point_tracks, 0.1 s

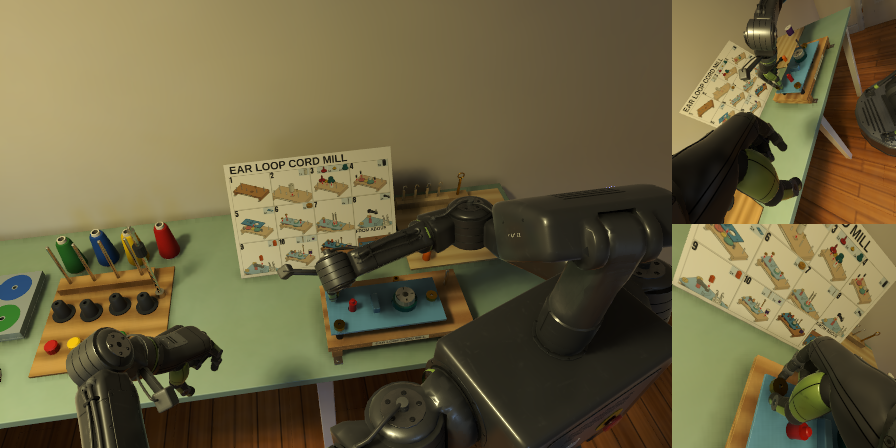R -4 154 1132, 3 71 71, 6 -71 71, 9, tips 17 30 124, 16 63 126, 6 45 62, -10 43 56, -22 42 51. L -230 263 840, 4 71 71, -61 58 -54, 25, tips 15 -19 125, 15 -74 125, 7 -44 74, -10 -41 66, -21 -39 60. Base. Camera 1770, -3 -70 -71
0: (331.4, 255.3, 1.047)
1: (332.8, 294.6, 1.122)
2: (333.5, 284.5, 1.142)
3: (0.017, 0.030, 0.124)
4: (0.016, 0.063, 0.126)
5: (0.006, 0.045, 0.062)
6: (-0.010, 0.043, 0.056)
7: (-0.022, 0.042, 0.051)
10: (182.8, 338.2, 0.755)
11: (191.0, 385.9, 0.828)
12: (210.8, 366.2, 0.852)
13: (0.015, -0.019, 0.125)
14: (0.015, -0.074, 0.125)
15: (0.007, -0.044, 0.074)
16: (-0.010, -0.041, 0.066)
17: (-0.021, -0.039, 0.060)
base: (0.000, 0.000, 0.000)

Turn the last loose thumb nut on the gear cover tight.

0: (331.2, 256.2, 1.046)
1: (332.8, 293.8, 1.123)
2: (333.9, 286.9, 1.137)
3: (0.018, 0.042, 0.120)
4: (0.018, 0.046, 0.120)
6: (-0.011, 0.042, 0.056)
7: (-0.021, 0.042, 0.051)
10: (183.1, 338.1, 0.755)
11: (191.3, 385.7, 0.828)
12: (211.0, 366.2, 0.852)
13: (0.015, -0.019, 0.124)
16: (-0.010, -0.040, 0.065)
17: (-0.022, -0.039, 0.059)
